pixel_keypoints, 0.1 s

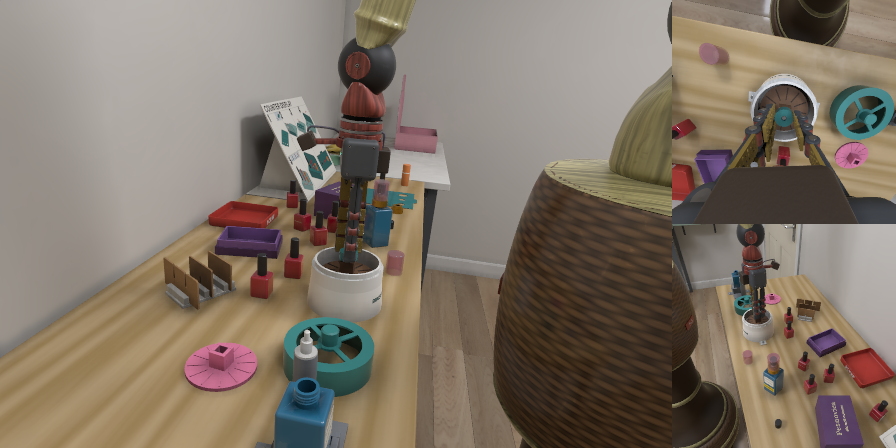R 22 35 712, -8 93 35, 1 35 -94, 27. Base. Camera 382, 7 -94 -34

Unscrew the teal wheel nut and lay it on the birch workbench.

R519424499512527482513534518 B500500500
